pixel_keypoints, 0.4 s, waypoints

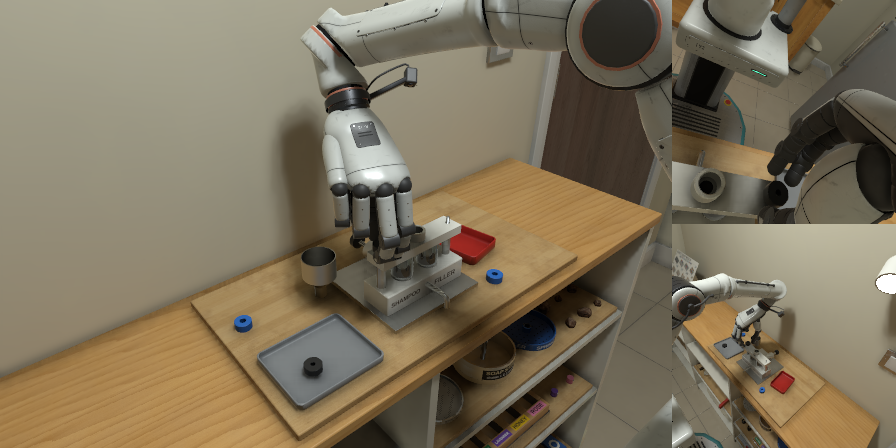R 68 24 775, 5 85 52, 27 49 -83, 33, tips 22 39 177, 34 94 178, 8 94 178, -14 57 94, -30 55 85. Base. Camera 577, -4 -85 -52

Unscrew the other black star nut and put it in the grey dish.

R544413501539512495548534505t500506500i500494500m501495500r500501499l500500500 B500500500
